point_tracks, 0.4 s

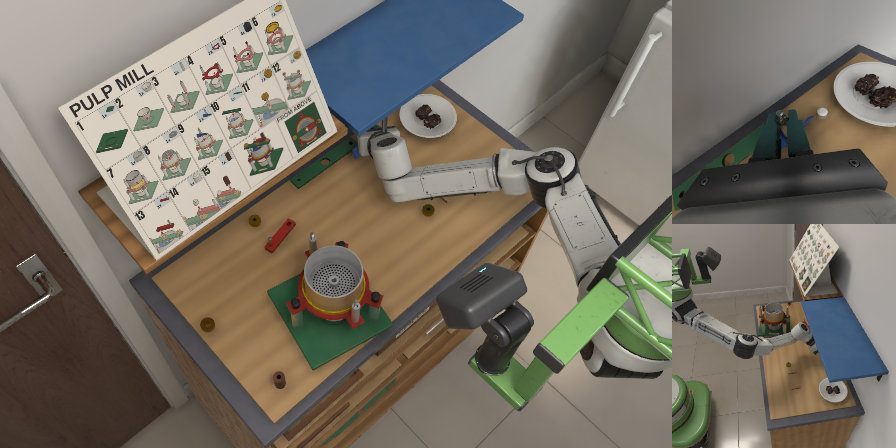R 82 -229 1643, -16 -38 91, 98 -16 10, 15. Base. Camera 1359, 0 -53 -85
0: (379.4, 142.8, 1.534)
1: (361.6, 130.6, 1.641)
2: (375.5, 128.5, 1.645)
base: (0.000, 0.000, 0.000)

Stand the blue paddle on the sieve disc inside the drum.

0: (379.4, 142.3, 1.531)
1: (364.6, 129.6, 1.639)
2: (372.6, 128.4, 1.641)
